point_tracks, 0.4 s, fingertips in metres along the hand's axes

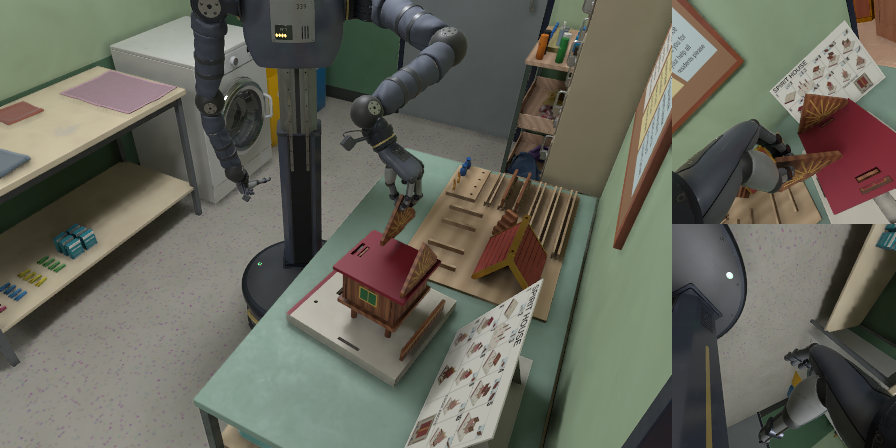R -312 -156 2115, 65 -10 76, -67 40 62, 96, tips 15 -12 123, 21 106 124, 4 106 125, -13 107 122, -28 104 102. L 151 -48 1190, 4 81 59, -81 -32 49, 3, tips 15 -36 124, 24 -54 126, 6 -55 126, -10 -43 56, -22 -42 51. Base. Camera 1821, 1 -78 -62
0: (235.5, 186.1, 2.024)
1: (267.1, 178.3, 2.079)
2: (250.7, 191.0, 2.151)
3 thumb: (0.015, -0.012, 0.123)
4 index: (0.021, 0.106, 0.124)
5 middle: (0.004, 0.106, 0.125)
6 ring: (-0.013, 0.107, 0.122)
7 little: (-0.028, 0.104, 0.102)
10: (402.6, 156.1, 1.119)
11: (396.2, 200.6, 1.195)
12: (405.1, 203.7, 1.184)
13 thumb: (0.015, -0.036, 0.124)
14 index: (0.024, -0.054, 0.126)
15 middle: (0.006, -0.055, 0.126)
16 ring: (-0.010, -0.043, 0.056)
17 little: (-0.022, -0.042, 0.051)
base: (0.000, 0.000, 0.000)

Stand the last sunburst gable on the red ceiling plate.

10: (365.0, 164.1, 1.093)
11: (361.6, 209.4, 1.168)
12: (369.0, 212.2, 1.158)
13 thumb: (0.016, -0.048, 0.121)
14 index: (0.022, -0.048, 0.123)
15 middle: (0.006, -0.051, 0.124)
